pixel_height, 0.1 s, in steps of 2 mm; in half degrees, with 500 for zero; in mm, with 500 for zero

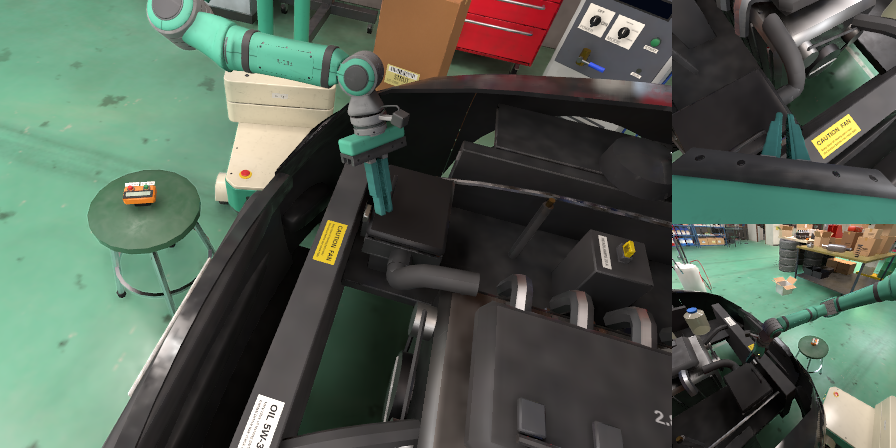R 163 666 594, 28 87 -41, -84 2 -54, 8. Camera 1379, 7 77 63, 100 -9 0

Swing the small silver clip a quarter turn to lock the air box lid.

R380204358509517505506
